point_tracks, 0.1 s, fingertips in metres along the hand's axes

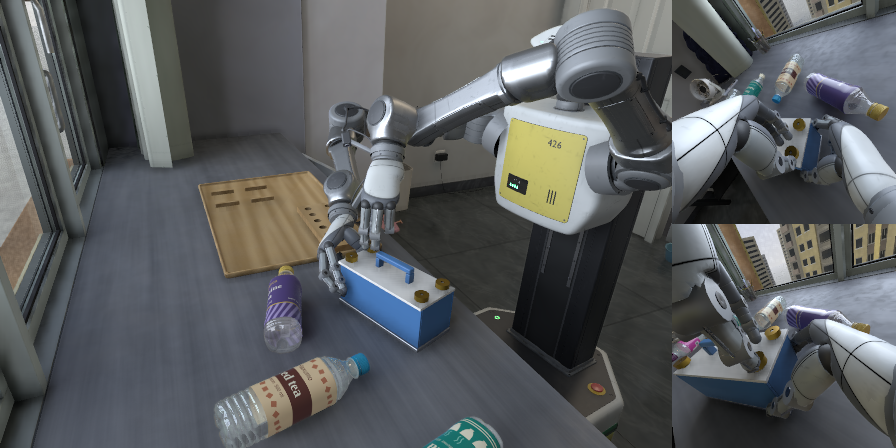R 49 106 889, 53 79 -32, -76 28 -58, 86, tips 10 1 134, 26 107 137, 8 99 136, -11 46 60. L 69 27 867, -1 90 44, 17 -44 88, 25, tips 15 -30 134, 26 -71 136, 7 -71 136, -11 -43 71. Base. Camera 521, 0 -90 -43
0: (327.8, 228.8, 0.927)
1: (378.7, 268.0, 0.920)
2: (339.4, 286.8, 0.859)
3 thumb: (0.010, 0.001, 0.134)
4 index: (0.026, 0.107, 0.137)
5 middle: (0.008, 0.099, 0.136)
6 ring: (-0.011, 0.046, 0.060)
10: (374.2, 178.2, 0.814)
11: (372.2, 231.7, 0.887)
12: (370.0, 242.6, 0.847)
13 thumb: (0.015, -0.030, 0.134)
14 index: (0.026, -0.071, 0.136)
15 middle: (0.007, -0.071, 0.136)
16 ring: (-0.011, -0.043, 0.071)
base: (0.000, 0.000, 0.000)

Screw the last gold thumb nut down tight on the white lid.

0: (327.8, 228.5, 0.927)
1: (376.0, 269.1, 0.916)
2: (342.1, 285.1, 0.863)
3 thumb: (0.004, 0.032, 0.133)
4 index: (0.026, 0.100, 0.139)
5 middle: (0.007, 0.077, 0.133)
10: (373.8, 177.9, 0.816)
11: (367.3, 231.8, 0.888)
12: (375.6, 242.1, 0.849)
13 thumb: (0.015, -0.031, 0.134)
